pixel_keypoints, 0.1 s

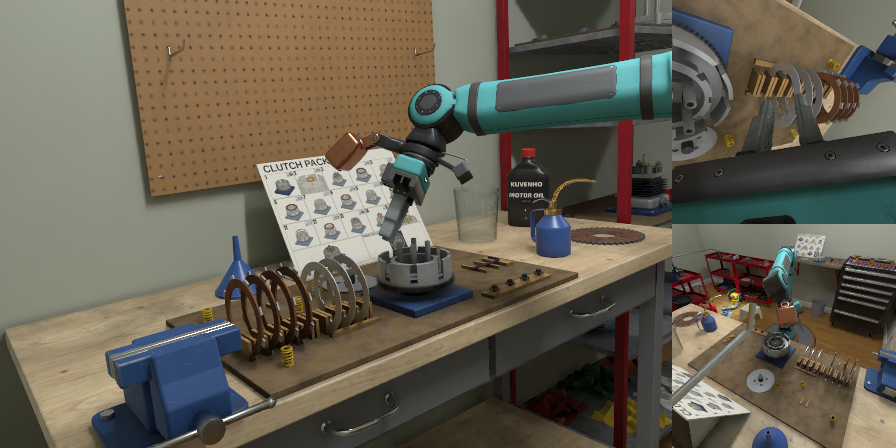R 88 14 946, -39 91 -12, -25 -24 -94, 24. Camera 361, -8 -98 -19

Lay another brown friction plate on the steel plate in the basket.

R540413442525520467525522462
